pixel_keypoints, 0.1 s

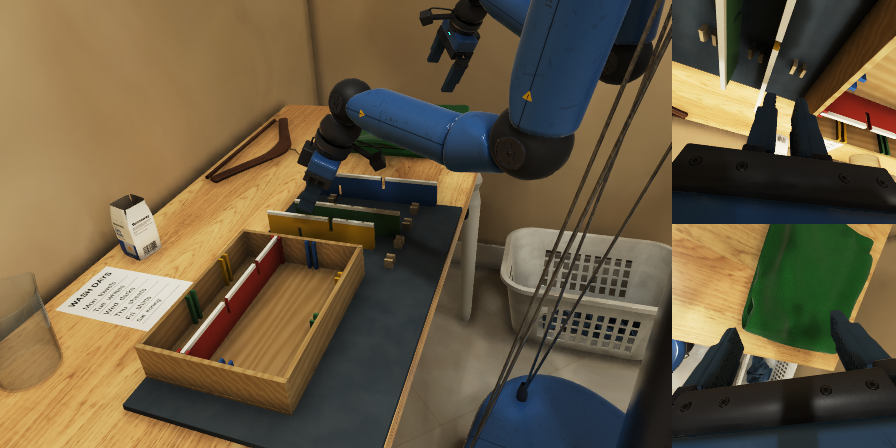R 249 -360 1263, -22 56 80, -22 -82 52, 94. L -52 -44 1012, -35 70 63, -20 60 -78, 19. Base. Camera 616, -9 -84 -53

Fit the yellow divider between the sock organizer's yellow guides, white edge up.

R624208500 L502391519475470518482454518 B500500500
